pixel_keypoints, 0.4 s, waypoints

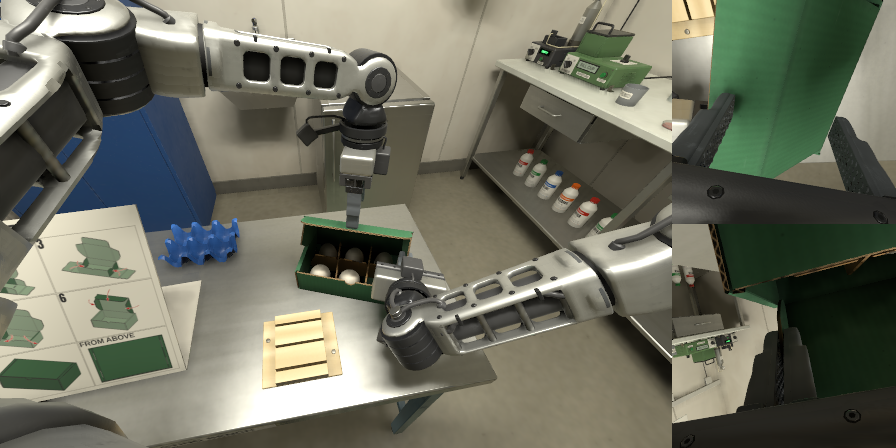R 137 69 532, 20 -35 92, -97 -17 15, 3. L 36 -30 486, -3 78 62, 19 -61 77, 76. Base. Head 16 45. Camera 527, 0 -71 -71

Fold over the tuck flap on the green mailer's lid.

R571602499576551498561547500 L523408552520476538514518553 B500500500
